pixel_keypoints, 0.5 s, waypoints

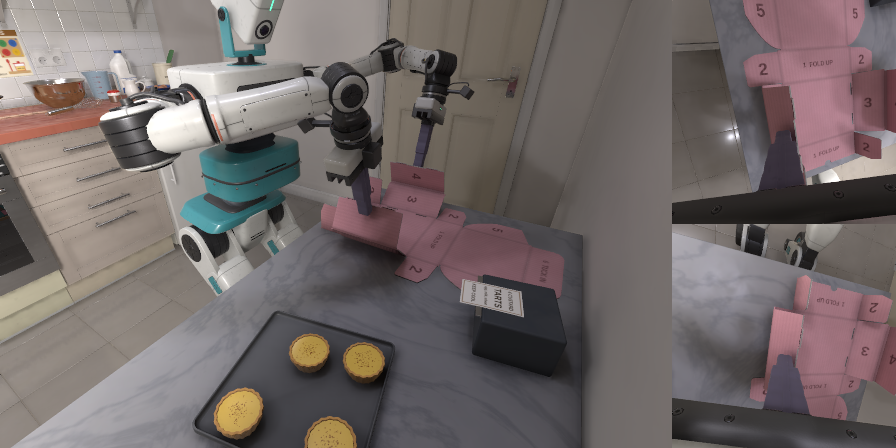R 60 -34 695, 19 68 71, 51 -69 52, 0. L 226 -161 915, -17 96 23, -52 11 -85, 0. Base. Camera 1242, -1 -87 -50

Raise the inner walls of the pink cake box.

R535400580541463582546454578 L582358455569426440571427442 B500500499
